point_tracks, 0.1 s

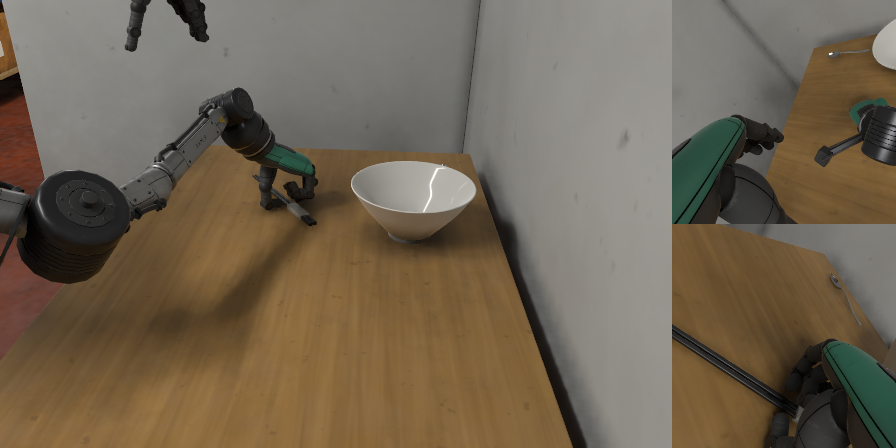R -82 -29 1039, 0 88 47, 85 -24 46, 13, tips 17 27 106, 17 67 107, 6 43 74, -10 40 66, -22 39 60. L -257 -284 911, -1 88 47, -75 30 -58, 96, tips 15 12 123, 21 -106 124, 4 -106 125, -13 -107 122, -28 -104 102. Camera 462, 1 -88 -47
0: (285.3, 140.9, 0.982)
1: (279.4, 208.3, 1.031)
2: (296.2, 204.0, 1.046)
3: (0.017, 0.027, 0.106)
4: (0.017, 0.067, 0.107)
5: (0.006, 0.043, 0.074)
6: (-0.010, 0.040, 0.066)
7: (-0.022, 0.039, 0.060)
10: (156.5, -48.8, 0.855)
11: (130.6, 42.2, 0.878)
12: (200.4, 32.9, 0.945)
13: (0.015, 0.012, 0.123)
14: (0.021, -0.106, 0.124)
15: (0.004, -0.106, 0.125)
16: (-0.013, -0.107, 0.122)
17: (-0.028, -0.104, 0.102)

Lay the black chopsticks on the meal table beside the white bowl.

0: (285.1, 143.0, 0.983)
1: (279.9, 210.1, 1.033)
2: (294.8, 206.3, 1.046)
3: (0.017, 0.029, 0.106)
4: (0.018, 0.063, 0.108)
5: (0.006, 0.044, 0.075)
7: (-0.021, 0.039, 0.060)
10: (156.7, -48.8, 0.855)
11: (130.9, 42.2, 0.878)
12: (200.6, 32.8, 0.945)
